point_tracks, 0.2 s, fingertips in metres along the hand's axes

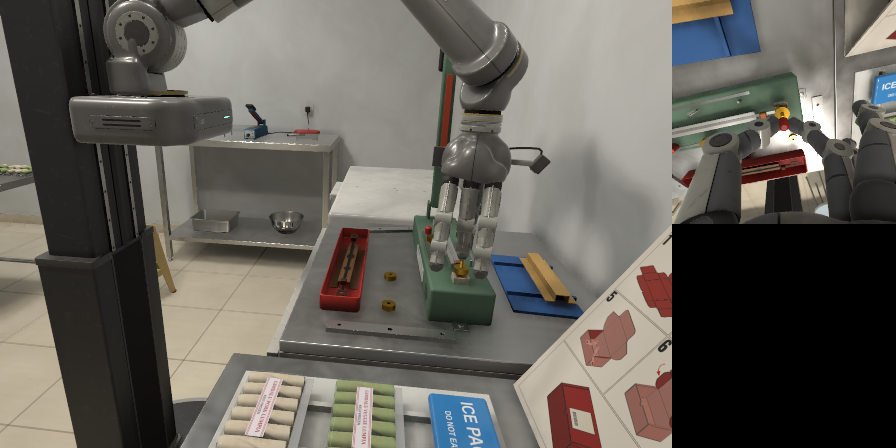R 209 32 677, -5 96 27, -36 23 -90, 8, tips 0 -17 174, 30 97 175, 0 14 178, -30 98 176. Base. Camera 366, 3 -95 -32
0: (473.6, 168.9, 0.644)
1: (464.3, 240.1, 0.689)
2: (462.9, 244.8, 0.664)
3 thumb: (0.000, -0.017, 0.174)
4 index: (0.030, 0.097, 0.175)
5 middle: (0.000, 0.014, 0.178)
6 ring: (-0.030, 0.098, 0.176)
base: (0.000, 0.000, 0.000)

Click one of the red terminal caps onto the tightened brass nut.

0: (474.3, 169.1, 0.644)
1: (464.9, 240.1, 0.690)
2: (463.3, 245.3, 0.662)
3 thumb: (0.000, -0.019, 0.174)
4 index: (0.030, 0.099, 0.176)
5 middle: (0.000, 0.016, 0.178)
